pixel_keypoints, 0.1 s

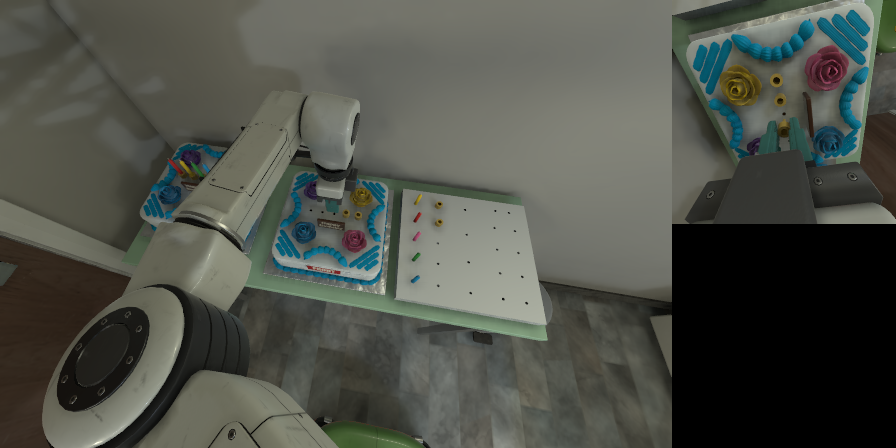R -5 -49 556, 0 44 90, -18 88 -43, 18. Base. Head 10 64. Camera 579, 0 -44 -90

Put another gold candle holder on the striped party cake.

R497424526498464518496480524
